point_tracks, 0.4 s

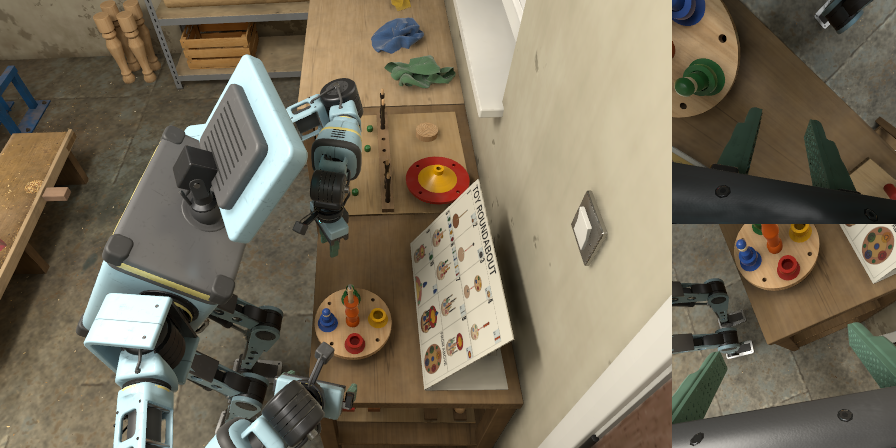R -27 299 960, 17 10 98, 97 15 -19, 110. L -16 53 1281, 0 64 76, -46 -68 57, 40. Base. Camera 1190, -6 -62 -78
0: (305.8, 397.8, 0.843)
1: (287.2, 375.5, 0.972)
2: (354.4, 390.0, 0.948)
10: (327.9, 212.6, 1.189)
11: (323.1, 236.0, 1.298)
12: (333.9, 252.9, 1.264)
base: (0.000, 0.000, 0.000)

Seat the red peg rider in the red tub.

0: (305.8, 397.7, 0.843)
1: (287.2, 375.5, 0.972)
2: (354.4, 390.0, 0.948)
10: (332.6, 185.2, 1.257)
11: (327.2, 209.2, 1.367)
12: (335.1, 225.5, 1.331)
